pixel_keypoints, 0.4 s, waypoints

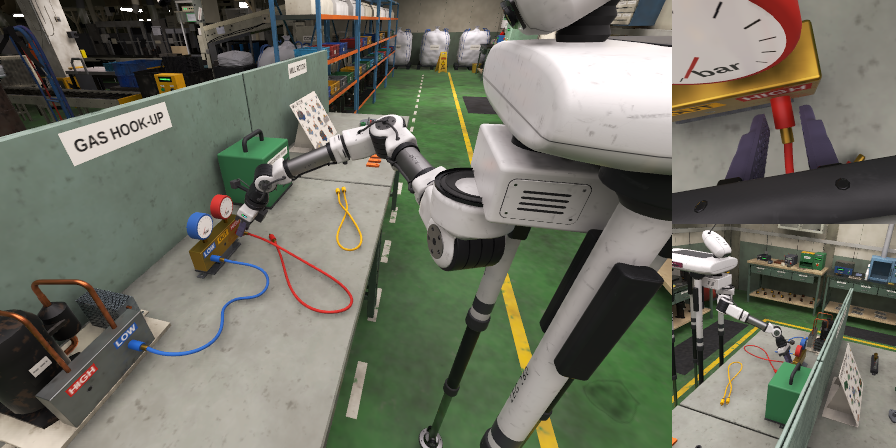R -305 18 1008, -47 67 58, 24 -54 81, 30. Base. Camera 637, -2 -84 -55

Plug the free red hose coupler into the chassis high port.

R431460472416502487426491484
